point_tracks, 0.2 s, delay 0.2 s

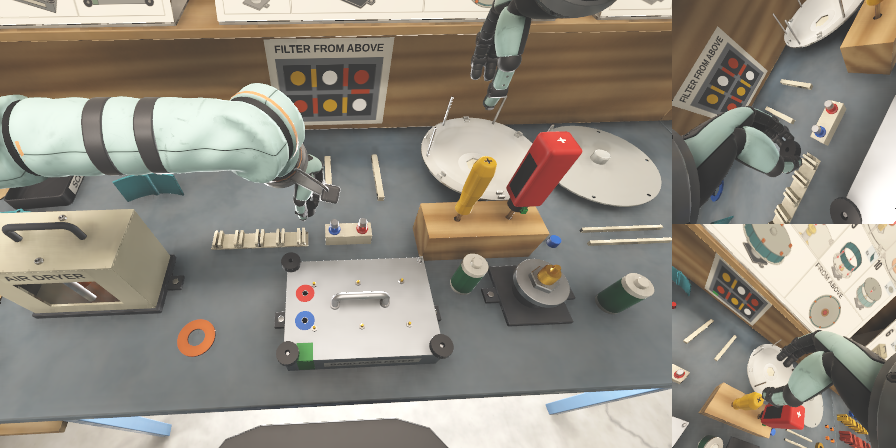R 159 -148 348, 0 59 81, 14 -80 58, 41, tips 12 13 104, 20 66 105, 6 66 105. L -44 -26 508, -6 69 72, -30 68 -67, 20, tips 13 -23 104, 20 -55 105, 5 -56 105. Base. Head -3 46. Camera 1346, 1 -59 -81
0: (545.9, -65.7, 0.251)
1: (490.8, 98.9, 0.330)
2: (483.3, 67.0, 0.366)
3: (0.012, 0.013, 0.104)
4: (0.020, 0.066, 0.105)
5: (0.006, 0.066, 0.105)
10: (305.3, 136.9, 0.421)
11: (301.3, 214.3, 0.494)
12: (310.5, 197.7, 0.521)
13: (0.013, -0.023, 0.104)
14: (0.020, -0.055, 0.105)
15: (0.005, -0.056, 0.105)
base: (0.000, 0.000, 0.000)
head: (-0.048, 0.801)

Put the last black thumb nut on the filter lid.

0: (546.3, -65.7, 0.251)
1: (491.1, 99.1, 0.330)
2: (483.4, 66.9, 0.366)
10: (380.3, 166.1, 0.406)
11: (364.8, 238.0, 0.484)
12: (369.8, 226.7, 0.501)
13: (0.014, -0.034, 0.102)
14: (0.020, -0.050, 0.104)
15: (0.005, -0.049, 0.103)
